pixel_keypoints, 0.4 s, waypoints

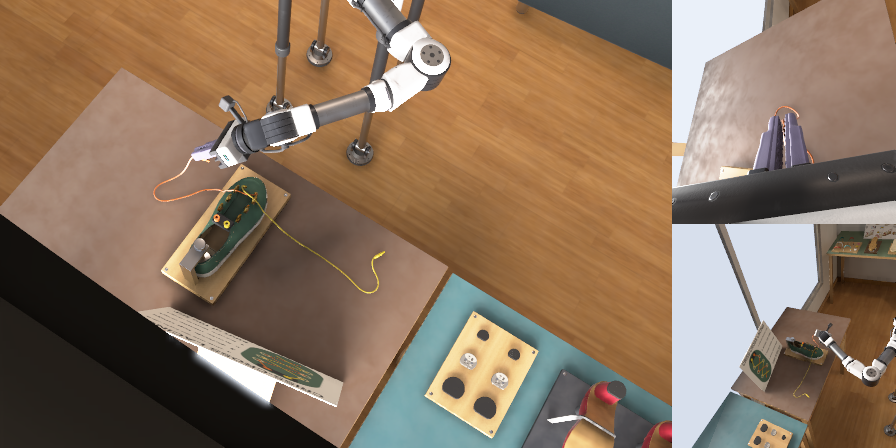R -301 -156 1710, -83 19 53, 28 -68 68, 5. Base. Camera 1699, 8 -35 -93

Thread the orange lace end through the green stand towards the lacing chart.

R437414489392428493397422491 B500500500
